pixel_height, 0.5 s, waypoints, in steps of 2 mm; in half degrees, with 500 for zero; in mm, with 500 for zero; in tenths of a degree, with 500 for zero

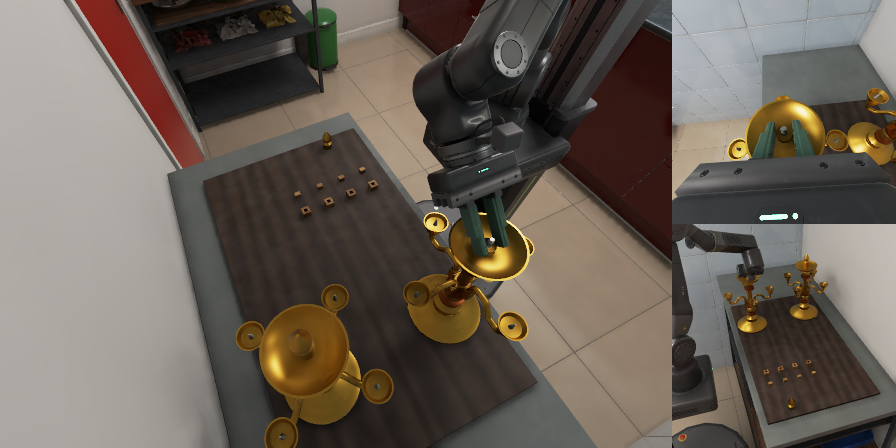R 202 418 229, 29 67 -68, -92 0 -39, 24. Base. Camera 1581, -4 84 54, 100 4 0

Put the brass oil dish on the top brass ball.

R489241582500500500516 B500500500
